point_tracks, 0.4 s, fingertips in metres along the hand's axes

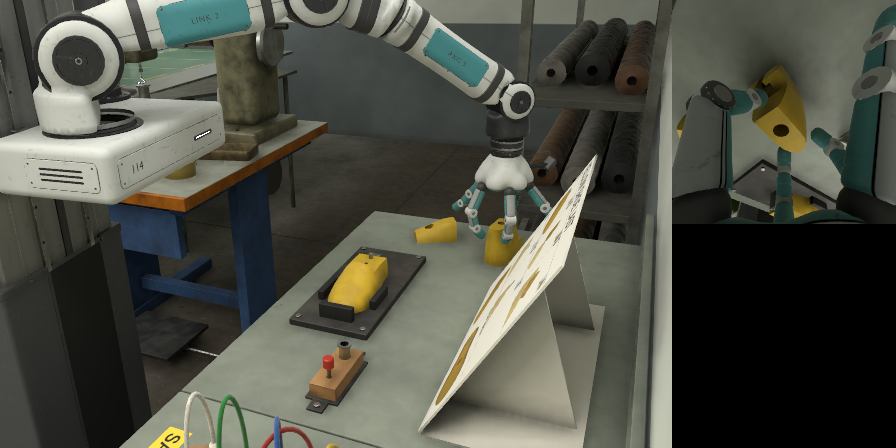R 318 8 1267, 3 93 38, -59 32 -74, 67, tips 0 -41 146, 110 -36 132, 24 34 147, -24 34 146, -110 -36 132. Camera 568, -4 -92 -38
0: (503.6, 167.6, 1.221)
1: (508.2, 219.8, 1.299)
2: (490.3, 234.6, 1.234)
3 thumb: (0.000, -0.041, 0.146)
4 index: (0.110, -0.036, 0.132)
5 middle: (0.024, 0.034, 0.147)
6 ring: (-0.024, 0.034, 0.146)
7 little: (-0.110, -0.036, 0.132)

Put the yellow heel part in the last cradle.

0: (503.5, 170.1, 1.222)
1: (508.5, 222.0, 1.301)
2: (490.3, 237.2, 1.235)
3 thumb: (0.000, -0.042, 0.147)
4 index: (0.114, -0.037, 0.128)
6 ring: (-0.024, 0.034, 0.147)
7 little: (-0.114, -0.037, 0.128)
